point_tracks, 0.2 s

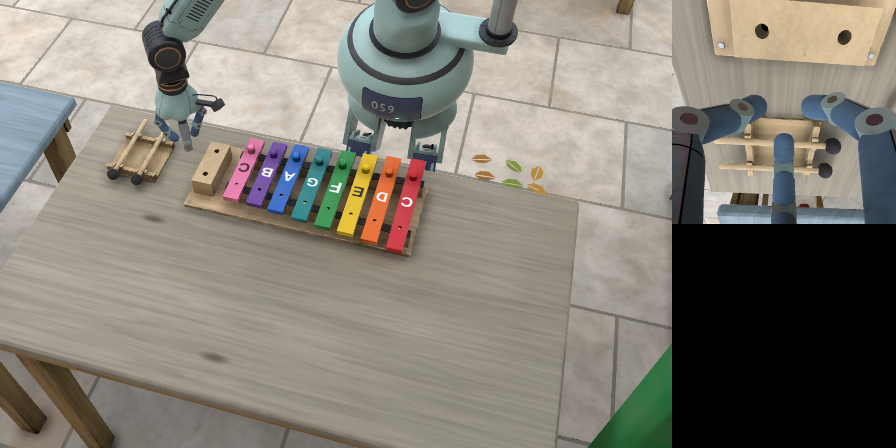R -329 -189 1565, 0 60 80, -66 60 -45, 31, tips 0 -24 146, 20 12 146, -20 12 146. Base. Camera 1235, 0 -60 -80
0: (175.0, 95.9, 1.469)
1: (193.5, 130.1, 1.577)
2: (175.6, 142.9, 1.554)
3: (0.000, -0.024, 0.146)
4: (0.020, 0.012, 0.146)
5: (-0.020, 0.012, 0.146)
base: (0.000, 0.000, 0.000)

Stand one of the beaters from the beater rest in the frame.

0: (161.4, 96.3, 1.471)
1: (182.6, 133.0, 1.575)
2: (160.2, 140.8, 1.560)
4: (0.021, 0.012, 0.146)
5: (-0.021, 0.012, 0.147)
